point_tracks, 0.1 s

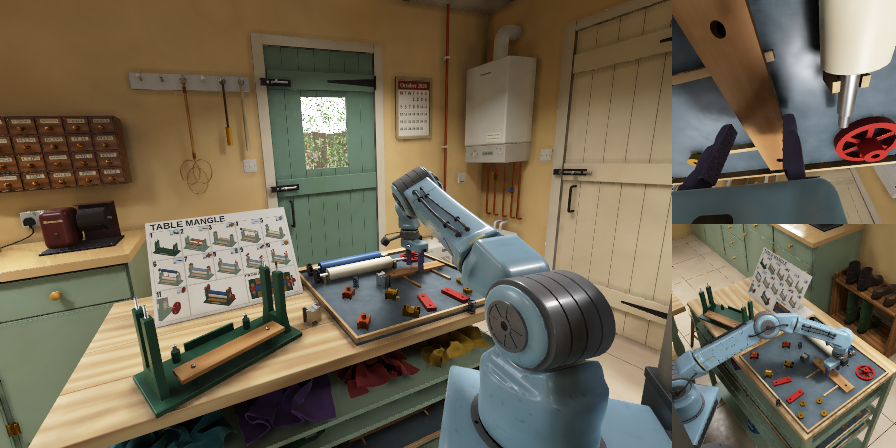R 265 135 1125, 6 98 21, -39 -17 90, 56. Base. Camera 1291, -6 -98 -21
0: (408.7, 228.1, 1.100)
1: (415.6, 263.8, 1.091)
2: (402.7, 257.9, 1.159)
base: (0.000, 0.000, 0.000)

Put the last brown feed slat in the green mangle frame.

0: (408.7, 232.0, 1.102)
1: (415.6, 267.6, 1.094)
2: (402.7, 261.4, 1.162)
